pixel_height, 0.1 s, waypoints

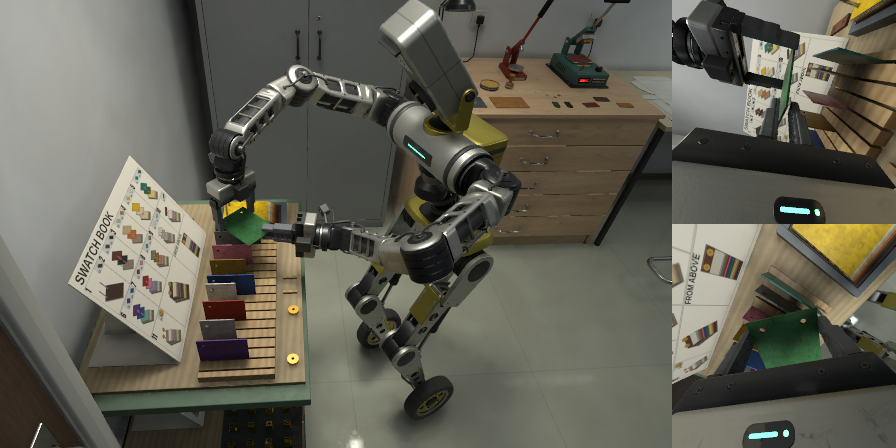R -215 755 895, 0 100 0, 64 0 77, 89. L -131 764 852, -100 0 9, 0 100 0, 14. Base. Camera 915, 3 65 76, 100 -5 0

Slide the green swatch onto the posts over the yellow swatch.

R235211158500489500486 L272231151500500500500 B500500500
